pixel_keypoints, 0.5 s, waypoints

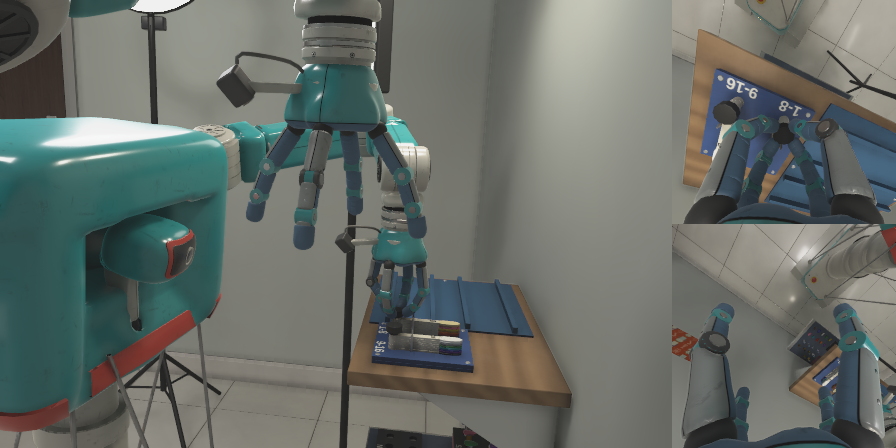R -3 -6 494, -4 98 21, 29 -19 94, 126, tips 0 -73 123, 72 0 123, 0 72 123, -72 0 123. L 94 128 886, -2 98 21, -87 -12 48, 19, tips 0 16 123, 17 0 123, 0 -16 123, -16 0 123. Base. Camera 355, 3 -98 -21

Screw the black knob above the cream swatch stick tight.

L563509500545619502573627498t500505500i505500500m500495500r495500500 B500500500
